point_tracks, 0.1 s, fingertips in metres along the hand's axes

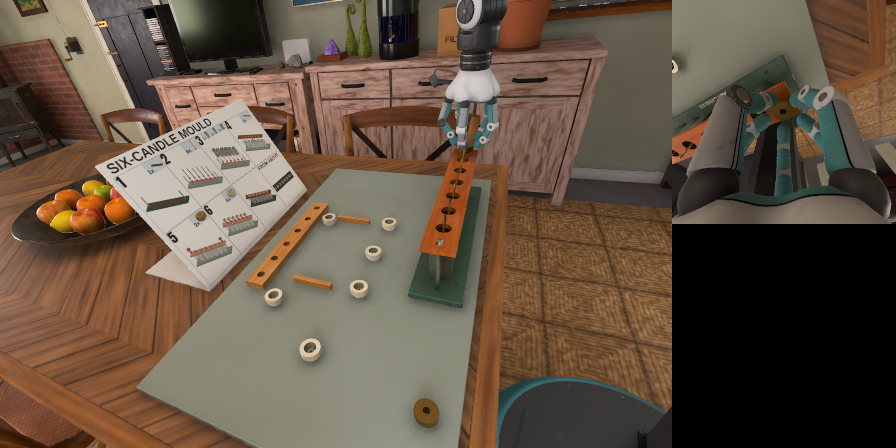R 299 -194 755, 12 82 56, 96 5 -28, 35, tips 0 -26 147, 24 -8 147, 15 21 147, -16 21 147, -24 -8 146. Base. Camera 455, -12 -82 -56
0: (472.1, 82.1, 0.688)
1: (453.3, 138.1, 0.763)
2: (479.3, 137.6, 0.747)
3 thumb: (0.000, -0.026, 0.147)
4 index: (0.024, -0.008, 0.147)
5 middle: (0.015, 0.021, 0.147)
6 ring: (-0.016, 0.021, 0.147)
7 little: (-0.024, -0.008, 0.146)
base: (0.000, 0.000, 0.000)

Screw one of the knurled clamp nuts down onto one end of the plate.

0: (471.9, 82.2, 0.688)
1: (454.8, 140.1, 0.752)
2: (477.4, 135.8, 0.757)
3 thumb: (0.000, -0.025, 0.147)
4 index: (0.024, -0.008, 0.146)
5 middle: (0.015, 0.020, 0.146)
6 ring: (-0.015, 0.020, 0.147)
